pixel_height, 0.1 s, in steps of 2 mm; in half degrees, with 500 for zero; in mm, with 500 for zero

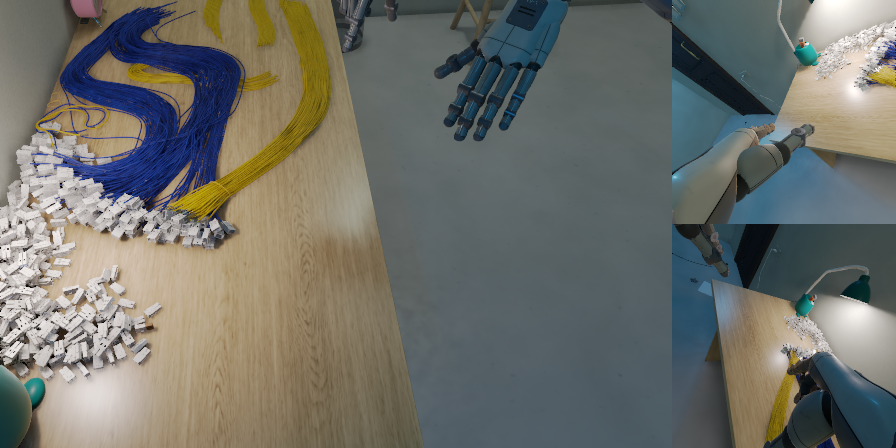R 55 470 834, 0 100 0, -63 0 -78, 72, tips 15 -12 123, 15 106 124, 6 44 74, -10 40 66, -22 39 59. L 202 452 626, 0 100 0, 63 0 78, 52, tips 80 -73 92, 25 -135 106, 4 -145 110, -15 -135 107, -34 -112 97. Camera 1418, 0 74 67, 100 0 0

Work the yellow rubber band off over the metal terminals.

R369028474500500500499t500500500i500500500m500500500r500500500l500500500 L489099483500500500479t480472484i501492492m500492493r498491491l494490489
